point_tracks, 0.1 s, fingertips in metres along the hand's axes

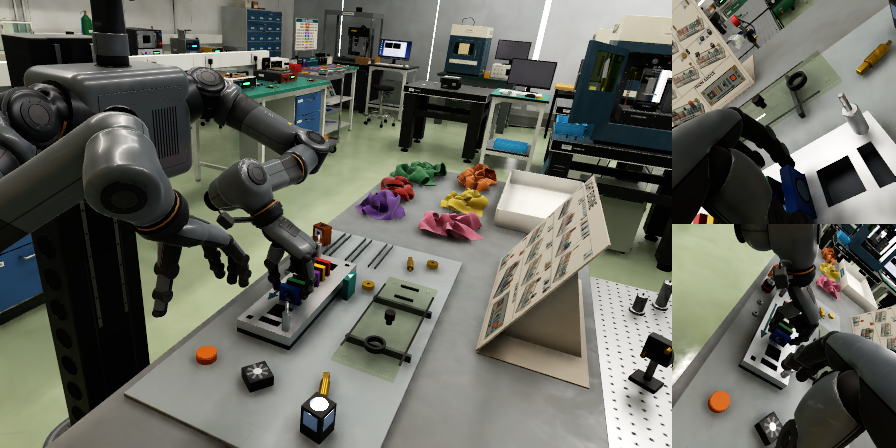R -197 91 654, -8 92 39, 53 -29 79, 96, tips 17 -13 122, 29 106 123, 6 107 125, -18 107 121. L -84 121 898, -7 91 42, -96 -17 21, 26, tips 16 -16 123, 26 -72 125, 6 -45 64, -14 -43 57. Base. Camera 545, 7 -91 -40
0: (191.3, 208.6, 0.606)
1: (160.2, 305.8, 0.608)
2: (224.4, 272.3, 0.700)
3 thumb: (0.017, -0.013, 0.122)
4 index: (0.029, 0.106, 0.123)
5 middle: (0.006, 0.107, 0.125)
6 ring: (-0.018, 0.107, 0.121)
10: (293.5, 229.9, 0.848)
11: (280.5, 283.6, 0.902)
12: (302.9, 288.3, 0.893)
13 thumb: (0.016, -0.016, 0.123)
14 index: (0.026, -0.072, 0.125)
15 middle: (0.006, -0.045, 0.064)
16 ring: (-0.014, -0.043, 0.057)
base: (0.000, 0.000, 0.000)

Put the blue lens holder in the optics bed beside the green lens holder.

0: (191.4, 208.5, 0.606)
1: (160.3, 305.7, 0.608)
2: (224.5, 272.2, 0.700)
4 index: (0.029, 0.106, 0.124)
10: (293.7, 230.2, 0.848)
11: (279.8, 283.6, 0.903)
12: (303.9, 288.7, 0.893)
13 thumb: (0.016, -0.014, 0.123)
14 index: (0.026, -0.074, 0.125)
